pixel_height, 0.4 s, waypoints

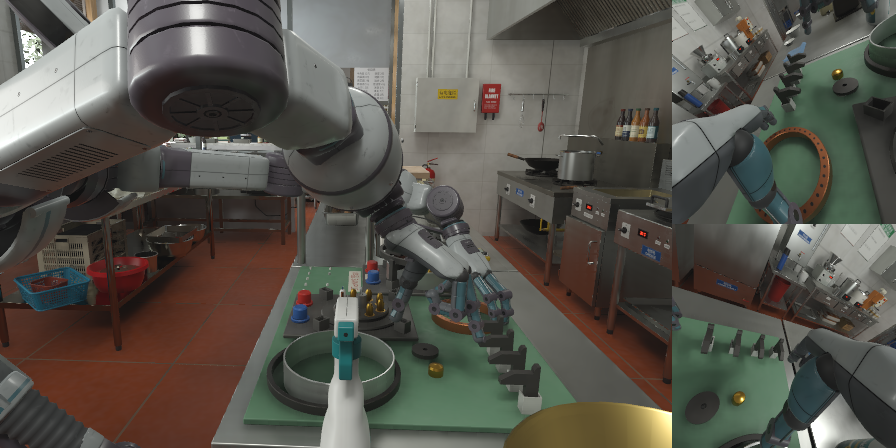R 168 330 718, 0 100 0, 85 0 -53, 85, tips 21 -14 152, 22 129 153, 8 54 93. L 301 427 1003, 0 100 0, -47 0 88, 119, tips 21 39 134, 30 -154 135, 6 -156 136. Camera 466, 0 22 97, 100 -1 0

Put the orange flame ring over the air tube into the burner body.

R435322136500500500501t500500500i500500499m500500500 L465313027500499500500t500493507i500507507m500507507
